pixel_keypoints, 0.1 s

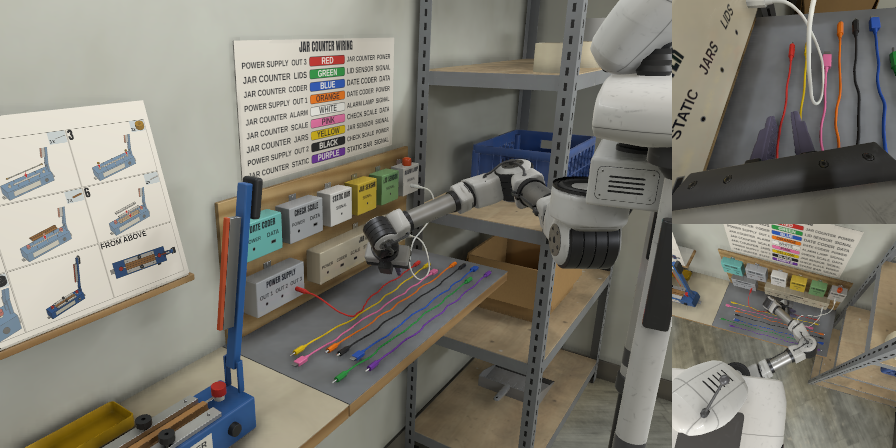R 157 125 1551, 23 46 86, 95 9 -31, 21. Base. Camera 654, -1 -95 -32

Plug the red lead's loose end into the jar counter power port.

R550539503549566503563568503 B500500500
